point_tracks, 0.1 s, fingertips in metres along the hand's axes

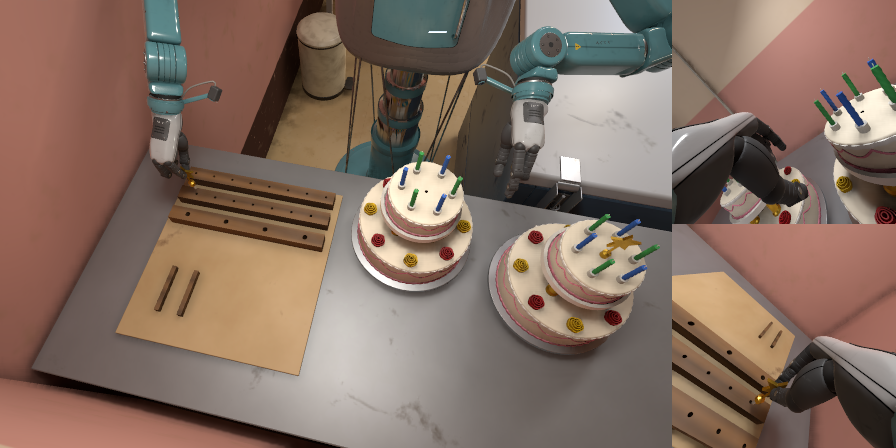R -328 -112 858, 0 46 89, -29 85 -44, 0, tips 15 37 124, 17 52 126, 7 44 70. L 303 -80 721, -12 80 58, 6 -58 81, 38, tips 15 -11 124, 15 -83 126, 6 -44 74. Base. Camera 842, 0 -45 -89
0: (160.1, 134.0, 0.751)
1: (183.9, 167.0, 0.862)
2: (179.6, 174.4, 0.853)
3 thumb: (0.015, 0.037, 0.124)
4 index: (0.017, 0.052, 0.126)
5 middle: (0.007, 0.044, 0.070)
10: (530.4, 114.5, 0.651)
11: (499.0, 171.1, 0.744)
12: (508.0, 186.8, 0.697)
13 thumb: (0.015, -0.011, 0.124)
14 index: (0.015, -0.083, 0.126)
15 middle: (0.006, -0.044, 0.074)
base: (0.000, 0.000, 0.000)

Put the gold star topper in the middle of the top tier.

0: (149.0, 115.4, 0.706)
1: (175.7, 152.7, 0.817)
2: (171.1, 160.4, 0.809)
3 thumb: (0.016, 0.047, 0.121)
4 index: (0.019, 0.041, 0.122)
5 middle: (0.007, 0.043, 0.068)
10: (530.4, 114.4, 0.651)
11: (499.0, 171.0, 0.744)
12: (508.0, 186.8, 0.697)
13 thumb: (0.015, -0.010, 0.124)
